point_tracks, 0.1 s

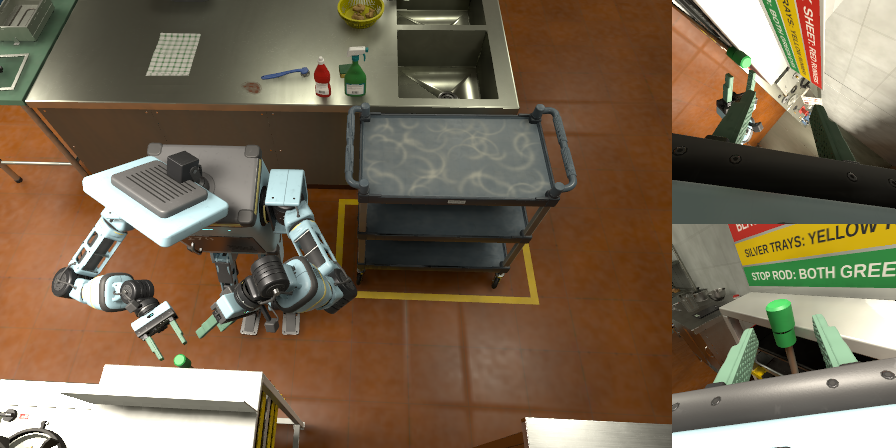R -453 341 1255, 62 69 -38, -79 54 -30, 60. L -286 243 1058, -69 62 36, -45 2 -89, 60. Base. Camera 2444, -3 -50 -87
0: (150.3, 313.6, 1.301)
1: (183.4, 338.1, 1.267)
2: (157.4, 356.2, 1.244)
10: (243.8, 298.5, 1.015)
11: (199.4, 331.6, 1.023)
12: (223.4, 324.0, 1.094)
base: (0.000, 0.000, 0.000)

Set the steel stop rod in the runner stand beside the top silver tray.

0: (134.0, 307.0, 1.289)
1: (169.1, 329.4, 1.260)
2: (143.6, 348.8, 1.235)
10: (243.8, 298.7, 1.015)
11: (199.5, 331.8, 1.023)
12: (223.4, 324.1, 1.094)
